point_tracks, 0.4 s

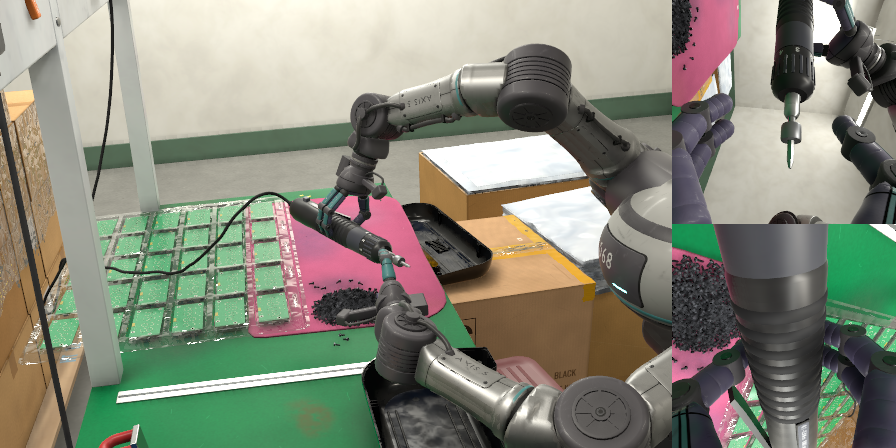R 4 8 1197, -32 91 27, -79 -10 -61, 28, tips 0 -20 95, 8 20 96, -8 20 96. L 63 67 1068, -8 -39 92, -10 -91 -40, 51, tips 0 31 96, 8 -31 97, -8 -31 97. Camera 609, -6 -93 -37
0: (366.1, 150.5, 1.164)
1: (351.2, 230.2, 1.212)
2: (324.6, 227.0, 1.182)
3: (0.000, -0.020, 0.095)
4: (0.008, 0.020, 0.096)
5: (-0.008, 0.020, 0.096)
10: (398.0, 322.7, 0.958)
11: (382.0, 250.3, 1.054)
12: (386.1, 299.5, 1.083)
13: (0.000, 0.031, 0.096)
14: (0.008, -0.031, 0.097)
15: (-0.008, -0.031, 0.097)

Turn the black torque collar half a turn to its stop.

0: (366.5, 149.6, 1.164)
1: (347.4, 228.8, 1.206)
2: (329.0, 226.6, 1.186)
3: (0.000, 0.015, 0.071)
4: (0.008, -0.011, 0.081)
5: (-0.008, -0.011, 0.081)
10: (388.3, 297.3, 1.004)
11: (374.7, 230.8, 1.099)
12: (378.1, 274.9, 1.126)
13: (0.000, 0.029, 0.096)
14: (0.008, -0.028, 0.096)
15: (-0.008, -0.028, 0.096)
